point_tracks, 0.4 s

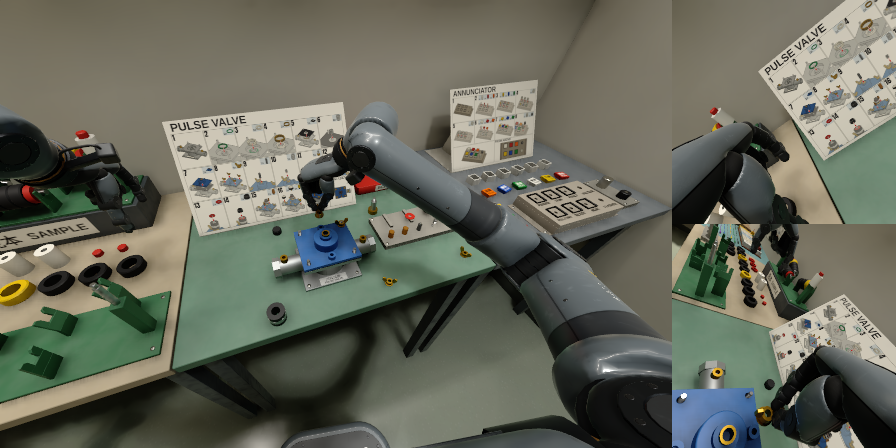R -43 -46 559, -3 68 73, -94 -28 22, 0, tips 16 38 123, 24 51 125, 6 45 63, -14 43 56. L -389 -27 453, 0 71 71, 39 65 -65, 46, tips 17 -4 124, 27 -89 125, 6 -44 75, -13 -40 66. Base. Head -8 45. Camera 536, 0 -71 -71
0: (314.9, 158.2, 0.471)
1: (320.4, 204.6, 0.557)
2: (312.5, 202.4, 0.561)
3: (0.016, 0.038, 0.123)
4: (0.024, 0.051, 0.125)
5: (0.006, 0.045, 0.063)
6: (-0.014, 0.043, 0.056)
10: (82.1, 150.4, 0.368)
11: (126.5, 220.0, 0.432)
12: (132.4, 198.5, 0.475)
13: (0.017, -0.004, 0.124)
14: (0.027, -0.089, 0.125)
15: (0.006, -0.044, 0.075)
16: (-0.013, -0.040, 0.066)
base: (0.000, 0.000, 0.000)
head: (-0.139, 0.785)

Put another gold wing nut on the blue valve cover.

0: (292.0, 176.6, 0.500)
1: (300.2, 217.8, 0.586)
2: (292.9, 215.4, 0.590)
3: (0.020, 0.051, 0.119)
4: (0.023, 0.037, 0.118)
6: (-0.013, 0.043, 0.056)
10: (82.0, 150.4, 0.368)
11: (126.5, 220.0, 0.432)
12: (132.4, 198.4, 0.475)
13: (0.017, -0.003, 0.124)
14: (0.028, -0.089, 0.125)
head: (-0.140, 0.785)
